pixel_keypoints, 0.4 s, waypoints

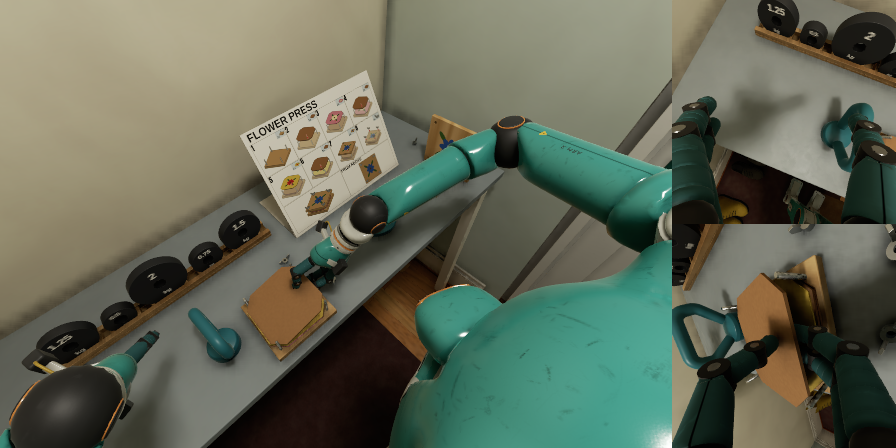R -75 133 695, -58 64 50, 72 13 68, 9, tips 0 -14 145, 12 12 146, -12 12 146. L -332 235 461, -45 32 83, 48 -70 53, 126, tips 0 75 145, 12 -74 147, -12 -74 147. Base. Camera 1483, -7 -62 -78

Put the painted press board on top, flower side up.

R505529518468578512480578517t500499500i500500500m500501500 L262750500 B500500500
